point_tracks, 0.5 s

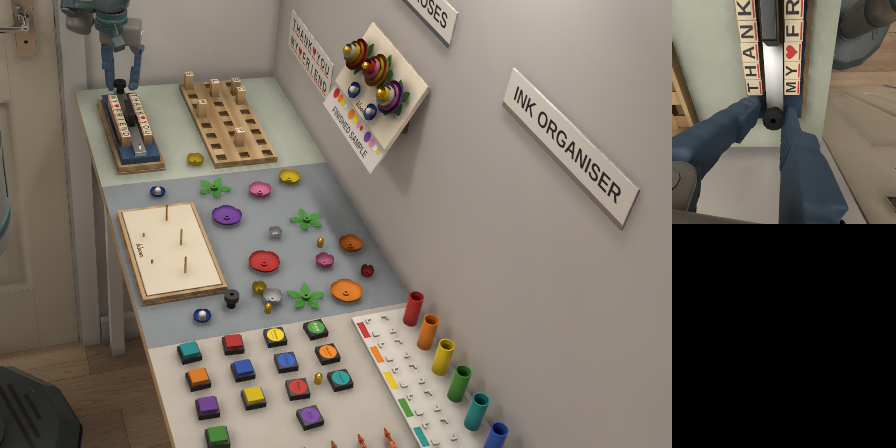R -481 -306 1848, -13 78 62, -99 -6 -13, 31. Base. Camera 1886, 13 -77 -62
0: (111.3, 31.5, 1.774)
1: (125.2, 83.0, 1.851)
2: (101.2, 81.1, 1.844)
base: (0.000, 0.000, 0.000)

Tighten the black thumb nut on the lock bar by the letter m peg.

0: (111.9, 33.6, 1.765)
1: (123.2, 80.6, 1.856)
2: (104.3, 87.9, 1.822)
